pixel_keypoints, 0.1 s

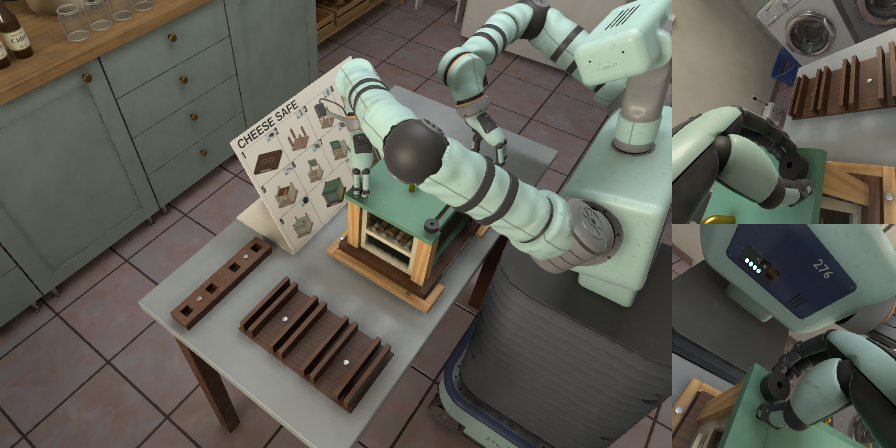R 319 -135 1051, 1 65 76, 62 59 -52, 29, tips 13 19 105, 20 61 105, 6 60 106. L 46 -78 999, 0 65 76, -14 -75 65, 29, tips 13 -18 104, 20 -59 106, 5 -60 105. Base. Camera 917, 0 -65 -76

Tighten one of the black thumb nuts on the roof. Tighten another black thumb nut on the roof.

R662337499641397498655413501t500505499i500498501m500499500 L524375502520432499523454503t500495499i500503499m500502499 B500500500
